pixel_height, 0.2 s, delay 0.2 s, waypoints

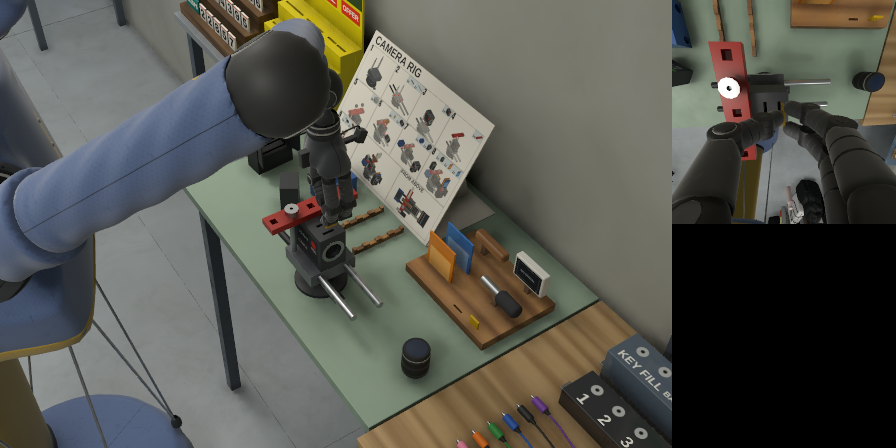R -20 1121 1179, 5 100 -7, 47 -9 -88, 0, tips 0 -11 176, 15 9 178, -15 10 178. Base. Camera 1342, -1 70 71, 100 1 0

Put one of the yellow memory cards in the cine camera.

R327211217499492501501t500511495i500491496m500493497 B500500500
